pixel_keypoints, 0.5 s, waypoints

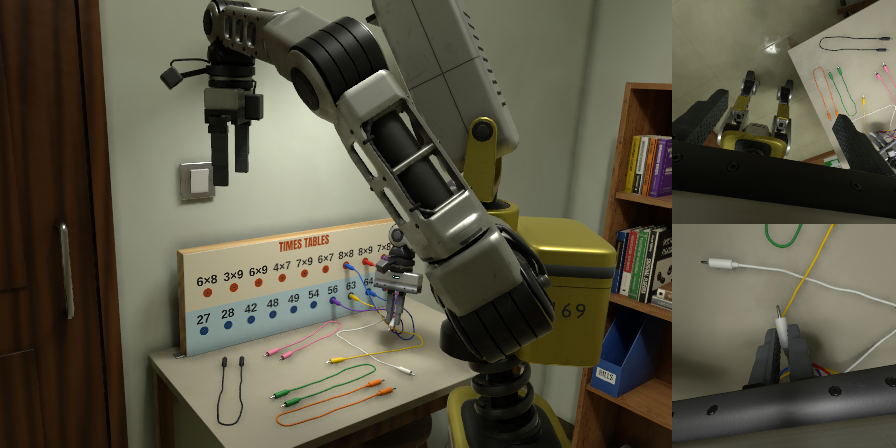R 142 236 1447, -13 99 2, -91 -13 39, 10. L -155 -79 871, -3 97 25, 9 -25 97, 110. Base. Camera 668, 3 -97 -25

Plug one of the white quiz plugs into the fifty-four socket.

R551559505538628507533623511
